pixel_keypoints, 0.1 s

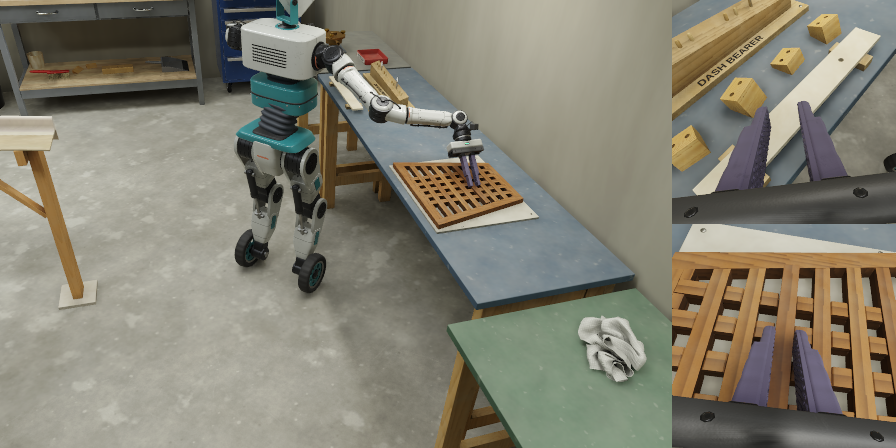R 519 -152 2122, 19 96 -20, -96 14 -24, 19. L -24 -798 2840, 70 72 3, -47 50 -73, 29. Base. Camera 1130, 4 -81 -58

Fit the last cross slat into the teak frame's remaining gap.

R628395501638439500633440502 B500500500
